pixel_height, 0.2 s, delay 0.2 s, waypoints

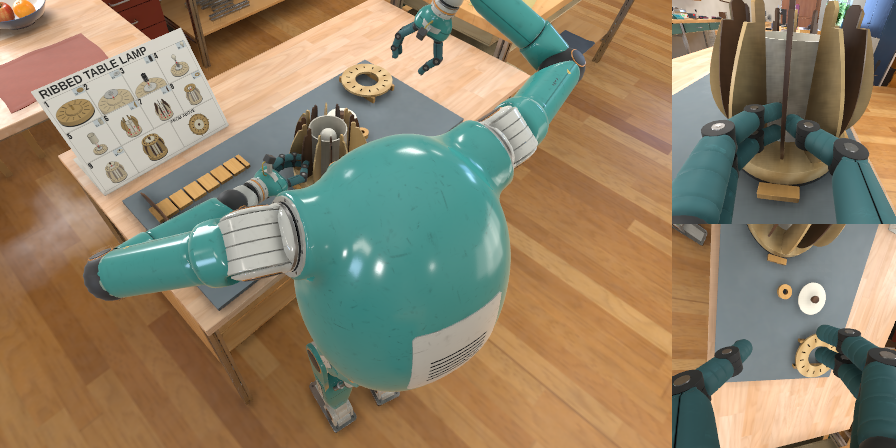R 206 657 994, -32 94 12, -81 -33 49, 59, tips 0 -39 146, 12 38 147, -12 37 147. L -68 837 798, 65 17 74, 75 -1 -66, 0, tips 0 8 145, 12 -8 147, -12 -8 146. Base. Camera 953, 2 81 59, 100 -2 0

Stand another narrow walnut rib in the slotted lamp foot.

R409059296500500501501t500500500i500500500m500500500 L300165109501500500504t500503500i500497500m500497500 B500500500
